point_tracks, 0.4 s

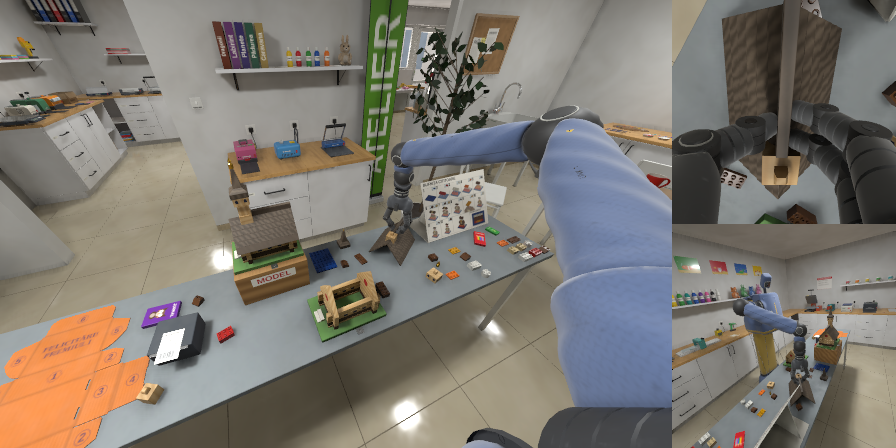R 282 20 1048, 5 81 58, 84 28 -46, 6, tips 0 -15 176, 15 13 177, -15 13 177. Base. Camera 768, 0 -79 -61
0: (398.4, 205.2, 0.977)
1: (392.7, 226.4, 1.054)
2: (398.0, 228.0, 1.042)
3: (0.000, -0.015, 0.176)
4: (0.015, 0.013, 0.177)
5: (-0.015, 0.013, 0.177)
base: (0.000, 0.000, 0.000)

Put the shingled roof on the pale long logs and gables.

0: (399.4, 196.5, 0.945)
1: (394.1, 219.1, 1.020)
2: (398.3, 220.4, 1.011)
3: (0.000, 0.010, 0.162)
4: (0.015, -0.008, 0.168)
5: (-0.015, -0.007, 0.168)
